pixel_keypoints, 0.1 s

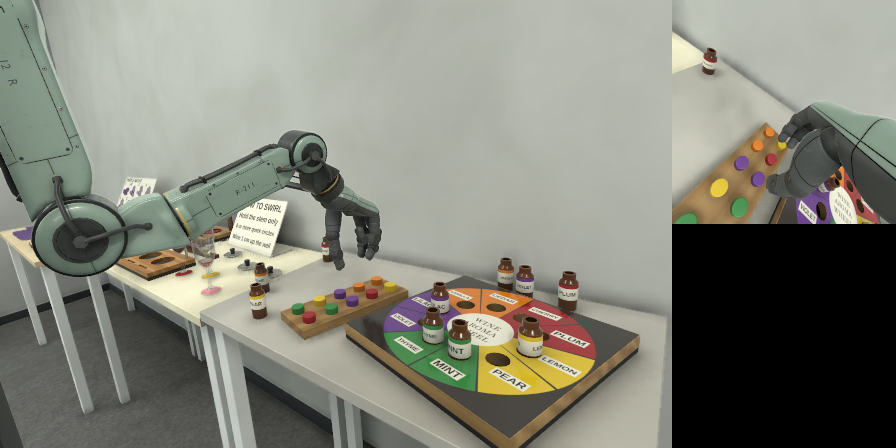R 36 68 789, 9 97 24, 72 -23 66, 58, tips 19 17 149, 31 94 150, 8 95 150, -13 49 80. Base. Camera 384, -8 -97 -24

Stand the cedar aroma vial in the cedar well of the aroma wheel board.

R490464533482552529508535536t501500500i500500500m500500500r500500499
